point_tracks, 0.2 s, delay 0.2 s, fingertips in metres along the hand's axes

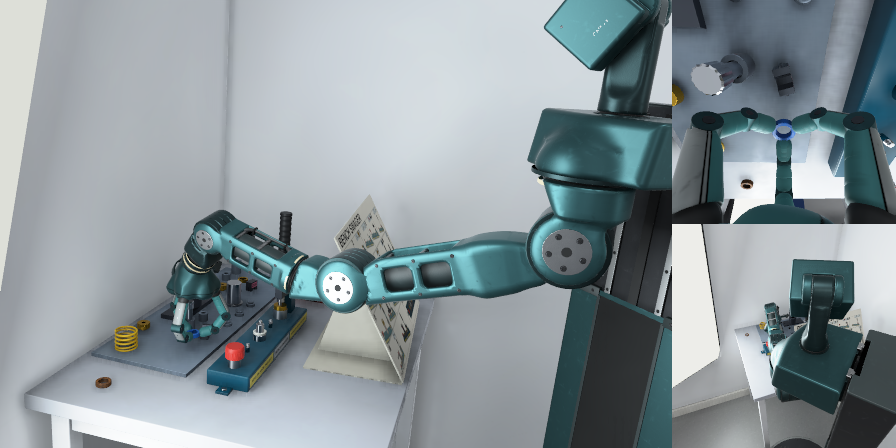R -279 221 1191, -7 97 25, 70 23 -67, 21, tips 0 -19 135, 16 9 135, -16 9 136. Base. Camera 563, 8 -97 -25
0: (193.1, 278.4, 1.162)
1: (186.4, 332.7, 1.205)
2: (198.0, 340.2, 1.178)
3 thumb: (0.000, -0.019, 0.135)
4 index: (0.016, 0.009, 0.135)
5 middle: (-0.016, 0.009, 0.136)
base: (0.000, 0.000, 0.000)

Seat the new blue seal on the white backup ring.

0: (202.3, 267.4, 1.158)
1: (199.2, 323.4, 1.198)
2: (205.4, 328.3, 1.178)
3 thumb: (0.000, -0.016, 0.134)
4 index: (0.011, 0.007, 0.132)
5 middle: (-0.011, 0.006, 0.133)
